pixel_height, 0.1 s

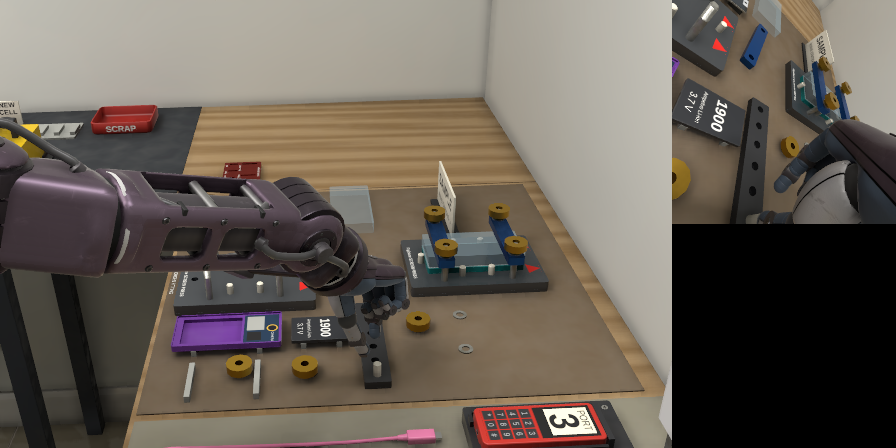R 24 486 651, 18 98 -8, 43 0 90, 8, tips 13 25 104, 13 55 105, 5 36 62, -8 34 55, -18 33 50. Base. Camera 537, -1 48 88, 100 2 0

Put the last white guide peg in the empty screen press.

R376344047499503499500t500500500i500500500m500500500r500500500l500500500 B500500500
